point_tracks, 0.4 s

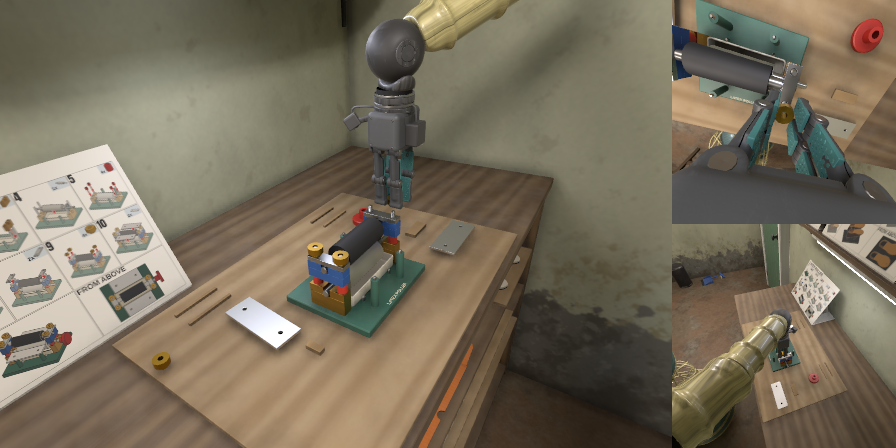R 101 -55 697, 6 88 48, 58 -42 70, 21. Base. Camera 464, -5 -87 -48
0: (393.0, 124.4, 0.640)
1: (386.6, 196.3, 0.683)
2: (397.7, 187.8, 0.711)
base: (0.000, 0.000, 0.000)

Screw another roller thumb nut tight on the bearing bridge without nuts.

0: (393.2, 130.3, 0.643)
1: (388.1, 200.1, 0.691)
2: (396.4, 193.6, 0.712)
